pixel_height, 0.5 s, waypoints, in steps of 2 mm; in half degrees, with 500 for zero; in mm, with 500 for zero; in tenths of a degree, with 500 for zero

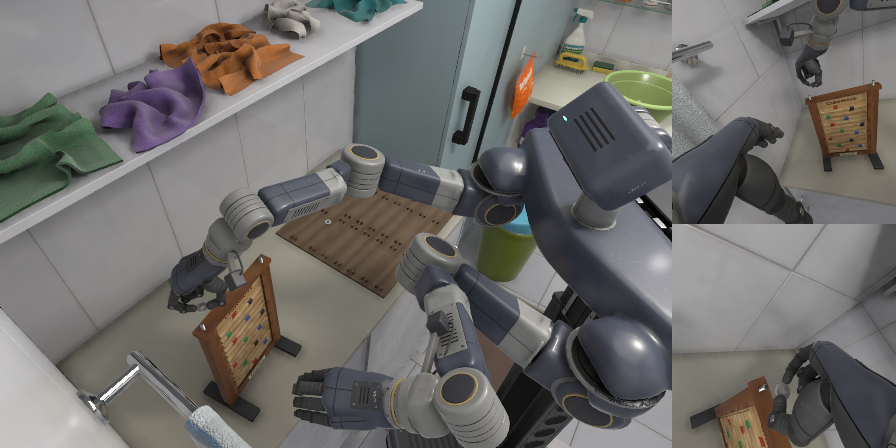R -249 690 471, 1 100 0, -98 1 -20, 8, tips 19 30 107, 19 62 108, 6 45 63, -10 43 56, -22 42 51. L 8 653 296, -18 92 34, 97 23 -9, 96, tips 15 12 123, 21 -106 124, 4 -106 125, -13 -107 122, -28 -104 102. Base. Camera 1852, 0 70 71, 100 0 0

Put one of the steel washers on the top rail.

R198317574500500501492t500509495i501491495m500500500r500500500l501500500 L339389600500499500500 B500500500
